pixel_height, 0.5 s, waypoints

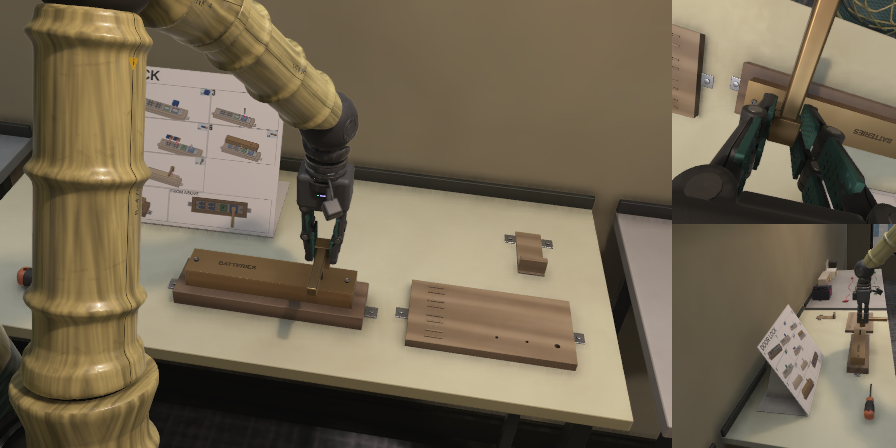R 15 761 916, 1 100 0, -99 1 15, 26. Base. Camera 910, 3 62 79, 100 -5 0

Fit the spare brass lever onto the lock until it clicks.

R318248143500500500474 B500500500
